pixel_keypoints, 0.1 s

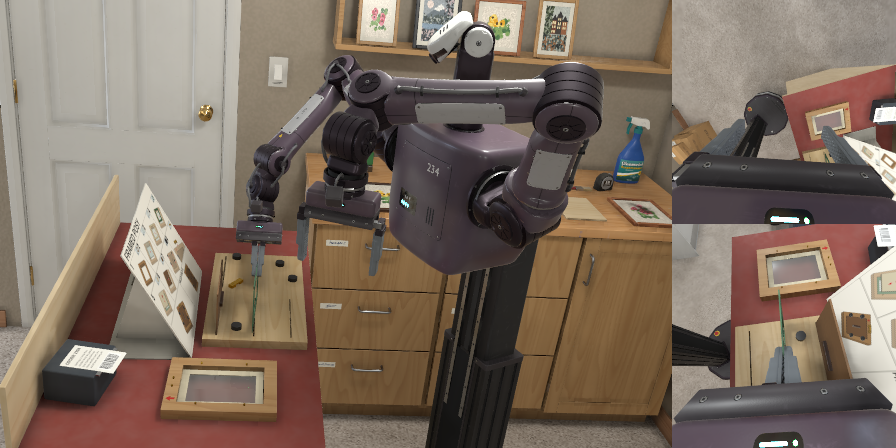R -193 116 1823, -5 98 -19, -100 -6 -6, 1. L 3 57 1215, -9 91 41, -95 -19 23, 110. Base. Camera 1020, 9 -91 -41

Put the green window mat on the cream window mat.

R425495486422569484416568485 L507449500463539500539563500 B500500500
